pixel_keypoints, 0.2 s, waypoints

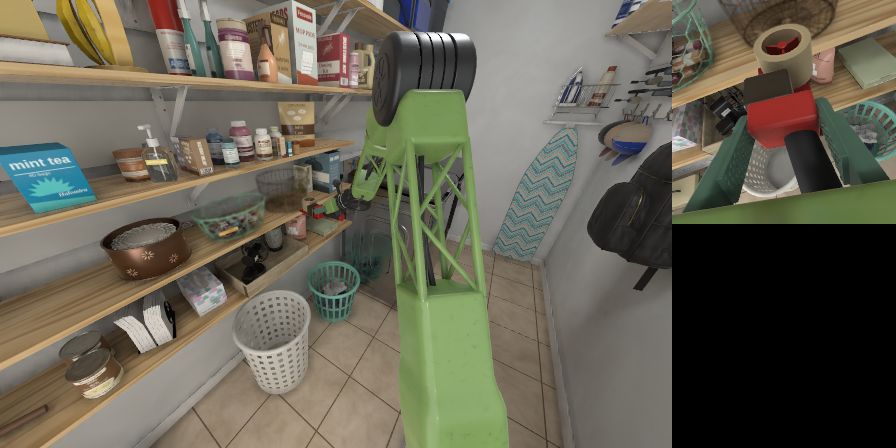R -64 -65 982, -63 16 76, 69 -34 64, 60. Base. Camera 782, 0 -88 -48

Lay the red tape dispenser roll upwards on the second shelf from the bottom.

R502467498479480503490473494 B463538500
